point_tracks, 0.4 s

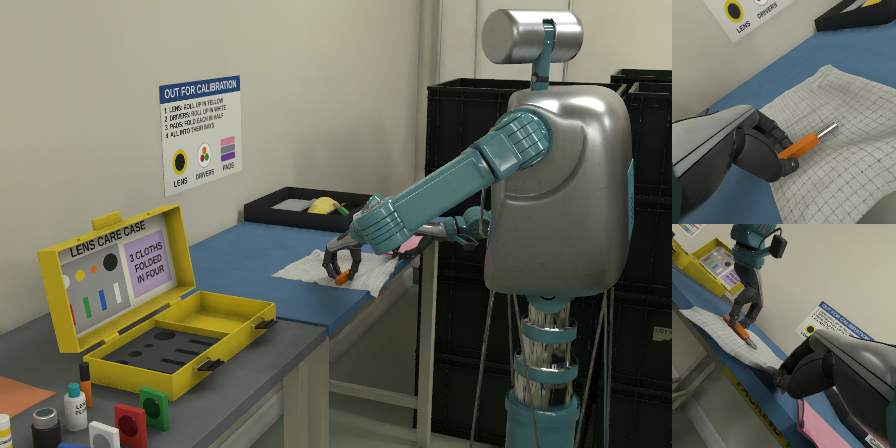R 168 85 2056, -62 75 21, -78 -60 -15, 0, tips 15 45 122, 16 58 126, 4 51 124. L 22 126 1938, 6 89 45, 91 13 -39, 16, tips 16 -33 124, 21 -64 125, 4 -64 126. Base. Camera 1462, 1 -97 -26
0: (428.1, 220.8, 2.030)
1: (401.6, 257.4, 2.057)
2: (395.8, 252.9, 2.054)
3: (0.015, 0.045, 0.122)
4: (0.016, 0.058, 0.126)
5: (0.004, 0.051, 0.124)
10: (341.0, 230.8, 1.884)
11: (350.6, 274.8, 1.931)
12: (337.3, 272.5, 1.945)
13: (0.016, -0.033, 0.124)
14: (0.021, -0.064, 0.125)
15: (0.004, -0.064, 0.126)
base: (0.000, 0.000, 0.000)

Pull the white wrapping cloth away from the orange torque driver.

0: (431.2, 223.8, 2.026)
1: (404.6, 260.0, 2.057)
2: (398.7, 255.3, 2.054)
3: (0.019, 0.066, 0.112)
4: (0.020, 0.037, 0.117)
5: (0.005, 0.046, 0.121)
10: (341.1, 231.3, 1.884)
11: (347.9, 274.8, 1.934)
12: (340.1, 273.5, 1.942)
13: (0.017, -0.054, 0.116)
14: (0.020, -0.049, 0.120)
15: (0.004, -0.055, 0.122)
